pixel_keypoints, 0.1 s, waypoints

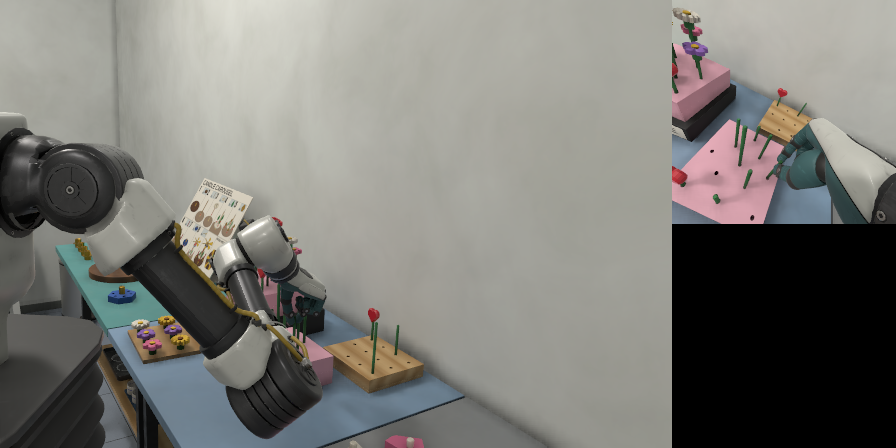R -82 187 1120, -19 89 42, 83 -8 55, 0, tips 15 39 125, 16 56 126, 7 44 68, -10 41 61, -22 40 55. Base. Camera 587, 5 -97 -22

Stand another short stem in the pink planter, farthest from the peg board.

R469569501454646501463644501t501505499i500497499m500500500r500500500l501499501 B500500500
